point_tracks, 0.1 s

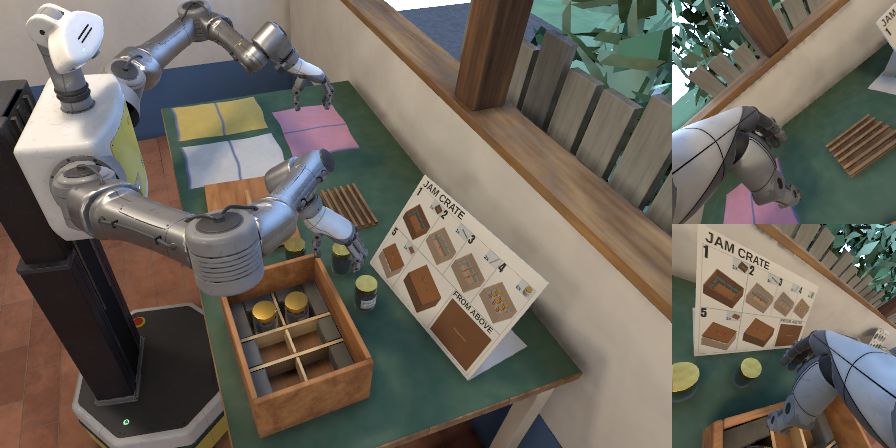R 3 74 1149, -3 73 68, 96 21 -19, 74, tips 11 6 134, 25 96 136, 7 96 136, -12 97 131. L -71 -354 1481, -2 73 68, -96 17 -22, 69, tips 12 -8 134, 25 -94 136, 6 -94 135, -11 -94 131. Base. Camera 1046, 2 -73 -68
0: (337.9, 216.6, 1.068)
1: (316.9, 250.5, 1.158)
2: (355.8, 259.7, 1.140)
3: (0.011, 0.006, 0.134)
4: (0.025, 0.096, 0.136)
5: (0.007, 0.096, 0.136)
6: (-0.012, 0.097, 0.131)
10: (310.9, 66.6, 1.399)
11: (296.6, 106.4, 1.471)
12: (325.7, 102.8, 1.491)
13: (0.012, -0.008, 0.134)
14: (0.025, -0.094, 0.136)
15: (0.006, -0.094, 0.135)
16: (-0.011, -0.094, 0.131)
base: (0.000, 0.000, 0.000)

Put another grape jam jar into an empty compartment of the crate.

0: (355.4, 212.3, 1.081)
1: (333.7, 246.1, 1.172)
2: (372.3, 255.3, 1.153)
3: (0.012, 0.006, 0.134)
10: (310.8, 66.6, 1.399)
11: (296.6, 106.4, 1.471)
12: (325.6, 102.7, 1.491)
13: (0.012, -0.007, 0.134)
14: (0.024, -0.094, 0.136)
16: (-0.011, -0.095, 0.131)
